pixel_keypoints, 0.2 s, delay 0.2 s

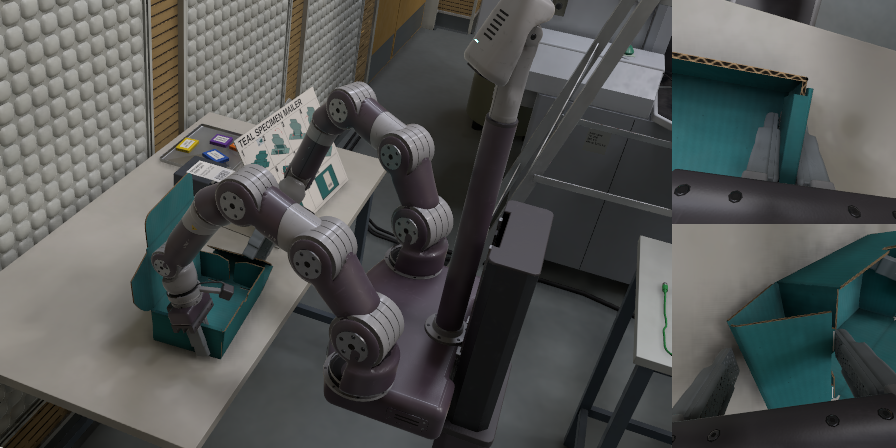R -195 77 1771, -48 87 -11, -12 -19 -98, 94. L -277 258 1555, 20 86 47, -28 51 -81, 14. Base. Camera 1125, 11 -83 -55

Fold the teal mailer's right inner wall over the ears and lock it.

R443482500424552500413542500 L351618503367692504373679500 B500500500
